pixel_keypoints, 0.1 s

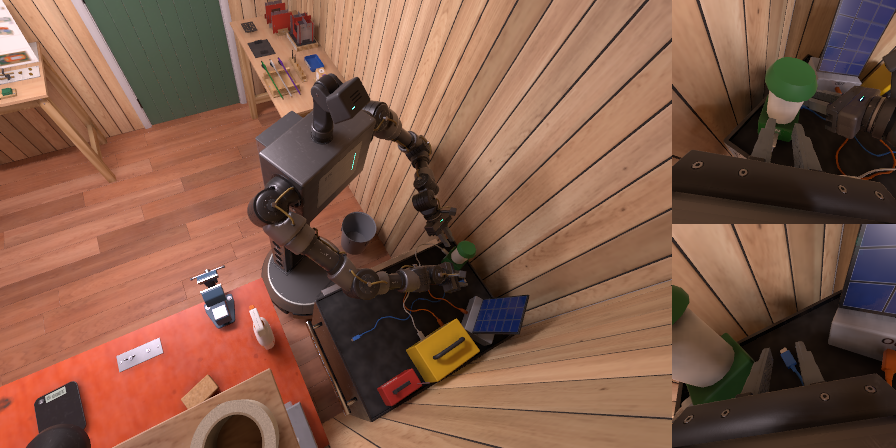R 515 226 1329, 79 18 58, 13 88 -45, 33. L 461 71 1330, 56 77 29, -65 63 -42, 24. Base. Camera 1280, 9 -47 -88

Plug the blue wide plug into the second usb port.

R607578507623573506626591506 L597489498 B500500500
